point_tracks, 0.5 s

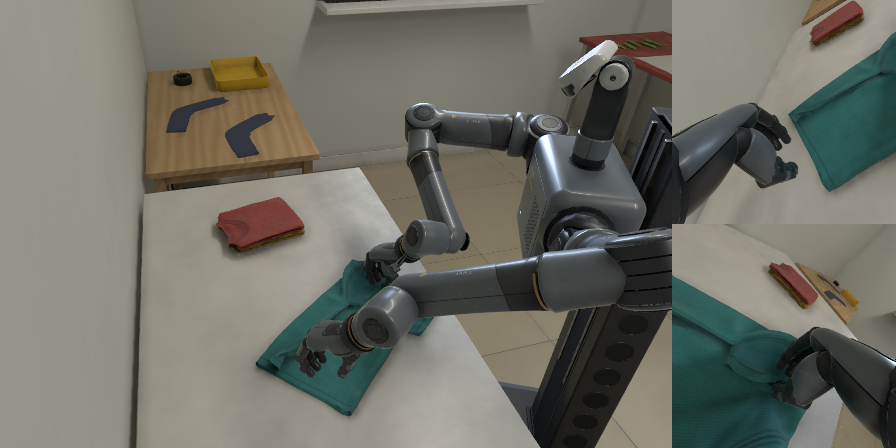R 108 143 1272, -1 81 59, -65 -46 61, 21, tips 17 28 123, 25 66 124, 6 65 124, -14 65 121. L -9 259 955, -3 81 58, 86 31 -40, 29, tips 17 -24 123, 26 -70 124, 6 -70 124, -15 -70 121. Base. Camera 1671, 2 -81 -58
0: (382.4, 243.1, 1.201)
1: (385.2, 286.2, 1.260)
2: (373.4, 277.3, 1.285)
3: (0.017, 0.028, 0.123)
4: (0.025, 0.066, 0.124)
5: (0.006, 0.065, 0.124)
6: (-0.014, 0.065, 0.121)
10: (331.2, 318.1, 0.886)
11: (341.4, 370.3, 0.945)
12: (318.5, 359.0, 0.965)
13: (0.017, -0.024, 0.123)
14: (0.026, -0.070, 0.124)
15: (0.006, -0.070, 0.124)
16: (-0.015, -0.070, 0.121)
base: (0.000, 0.000, 0.000)

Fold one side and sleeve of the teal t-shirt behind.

0: (382.8, 243.3, 1.201)
1: (383.6, 284.9, 1.264)
2: (375.6, 278.9, 1.281)
3: (0.017, 0.034, 0.123)
4: (0.025, 0.058, 0.124)
5: (0.006, 0.057, 0.124)
6: (-0.014, 0.057, 0.121)
10: (331.2, 318.1, 0.886)
11: (341.4, 370.4, 0.945)
12: (318.4, 359.0, 0.965)
13: (0.017, -0.023, 0.123)
16: (-0.014, -0.070, 0.121)
